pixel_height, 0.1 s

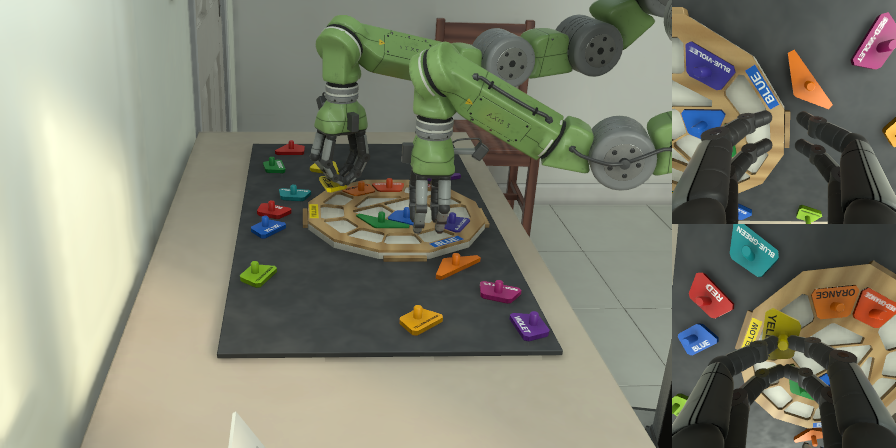R 17 543 1404, 0 100 0, 88 0 47, 6, tips 18 -12 145, 18 10 145, -18 4 143, -18 -5 143. L 162 549 1224, -1 100 1, 2 1 -100, 26, tips 18 21 146, 18 -21 147, -18 -21 146, -18 22 147. Base. Camera 632, 1 42 91, 100 -2 0

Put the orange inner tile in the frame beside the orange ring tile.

R338186080500516500494t500524487i500467480m500471480r500529481 L441229079499477500499t500500500i500500500m500500500r500500500 B500500500
